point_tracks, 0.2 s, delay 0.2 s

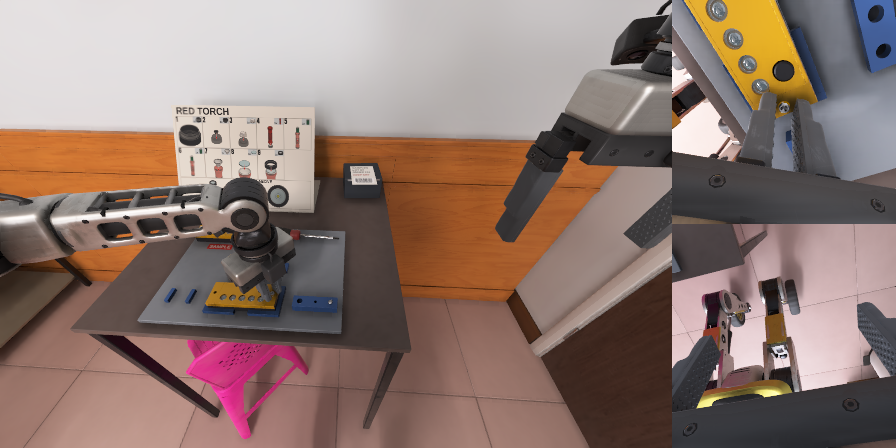R 221 4 220, 0 76 66, 100 4 -5, 110. L -128 131 472, 0 76 66, 66 -49 57, 14. Base. Camera 461, 0 -75 -66
0: (711.7, 76.4, 0.141)
1: (503.5, 224.8, 0.223)
2: (652.0, 231.0, 0.217)
10: (257.5, 247.5, 0.393)
11: (277.1, 283.9, 0.482)
12: (263.0, 295.3, 0.462)
base: (0.000, 0.000, 0.000)

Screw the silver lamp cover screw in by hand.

0: (711.6, 76.5, 0.141)
1: (503.5, 224.9, 0.223)
2: (652.0, 231.0, 0.217)
10: (257.6, 247.3, 0.393)
11: (272.9, 282.1, 0.485)
12: (267.5, 297.0, 0.459)
